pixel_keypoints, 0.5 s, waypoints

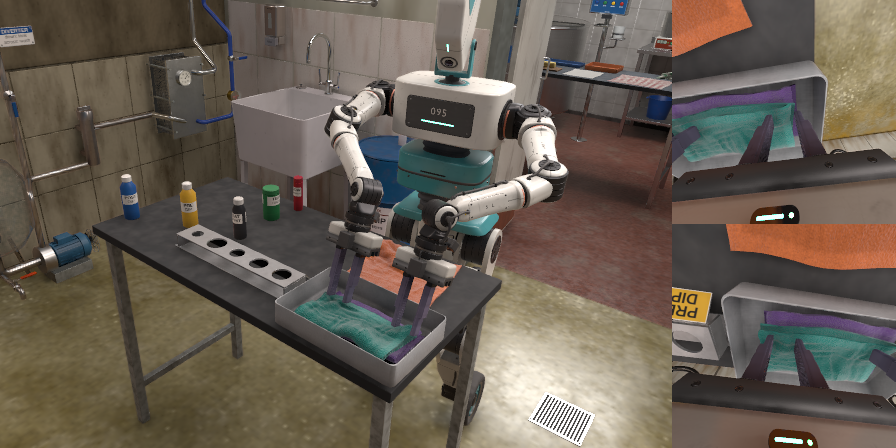R 9 170 1312, -24 95 18, 77 31 -56, 38. L 156 227 1208, -26 95 17, 77 31 -56, 38. Base. Camera 791, 3 -89 -45

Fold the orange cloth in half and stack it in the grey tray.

R521500509499562512520576510 L592539506591622510566606512 B500500500
